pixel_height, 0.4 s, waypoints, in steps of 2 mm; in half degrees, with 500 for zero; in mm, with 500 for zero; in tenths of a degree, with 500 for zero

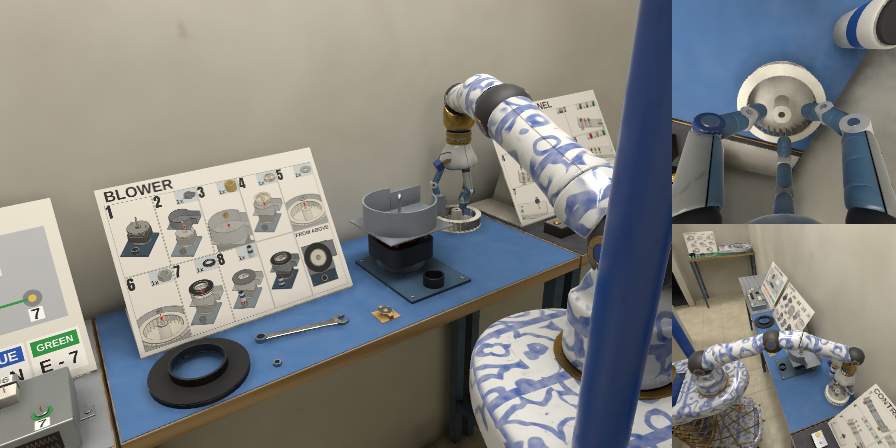R 272 467 1199, -1 100 0, -32 0 95, 44, tips 0 -30 146, 26 15 147, -26 15 147. Base. Camera 1351, -3 39 92, 100 7 0

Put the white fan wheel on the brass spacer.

R456211427500500500500t500500500i500500500 B500500500
